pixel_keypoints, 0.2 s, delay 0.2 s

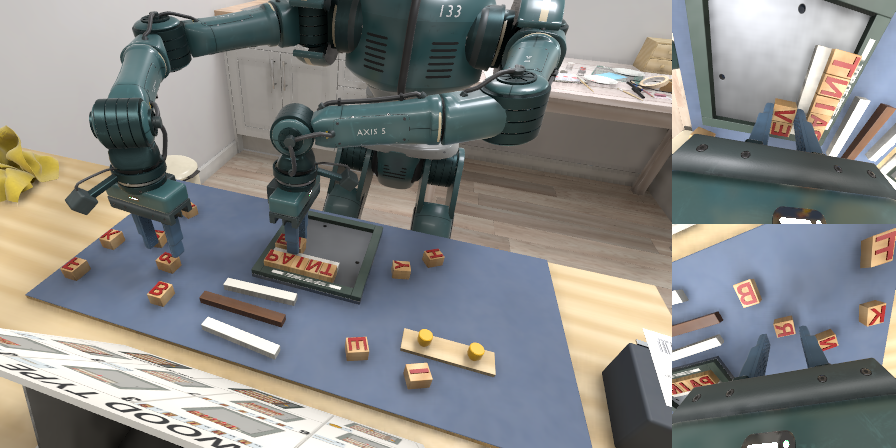R -284 33 595, -6 78 62, -94 -26 24, 42. L -70 29 648, -5 79 62, -29 58 -76, 29. Base. Camera 1248, 5 -79 -61

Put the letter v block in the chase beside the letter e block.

R308436500 L459437500453539490466507508 B500500500
